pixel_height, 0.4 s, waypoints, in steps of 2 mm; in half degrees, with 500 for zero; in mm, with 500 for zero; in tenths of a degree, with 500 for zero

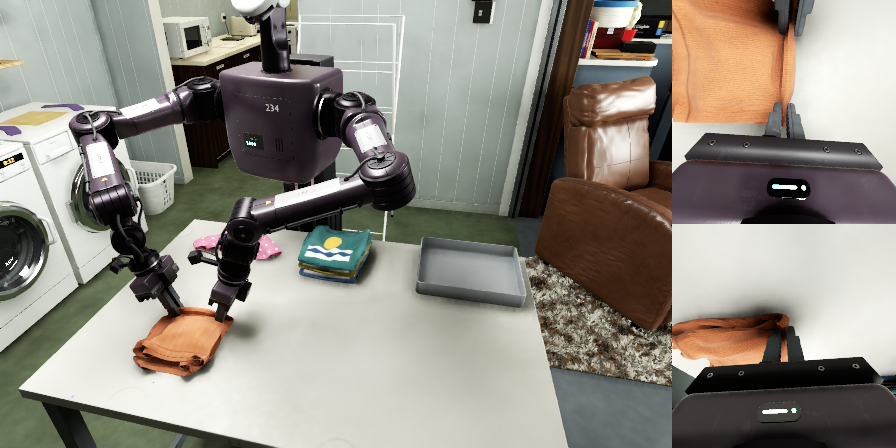R -387 690 784, 35 94 -6, 17 0 98, 8. L -277 691 765, -34 94 5, 17 1 99, 7. Base. Camera 1513, -1 51 86, 100 1 0

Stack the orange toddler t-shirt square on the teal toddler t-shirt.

R157261486506499500498 L206266486506501498499 B500500500
